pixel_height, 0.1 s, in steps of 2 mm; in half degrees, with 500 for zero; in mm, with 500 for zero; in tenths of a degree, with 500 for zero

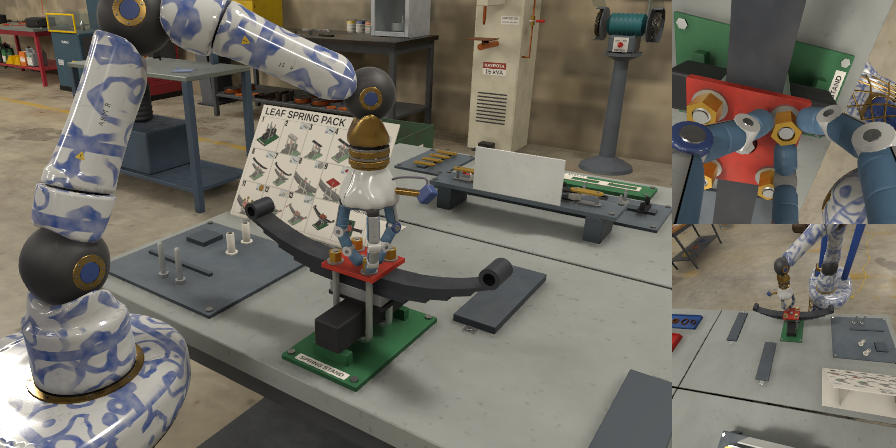R 44 408 865, 0 100 -1, -81 -1 -58, 19, tips 0 -17 147, 17 9 148, -14 9 147. Base. Camera 1441, -1 38 93, 100 2 0

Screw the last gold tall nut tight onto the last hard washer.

R368257517500500500510t500494500i504502499m494503500 B500500500
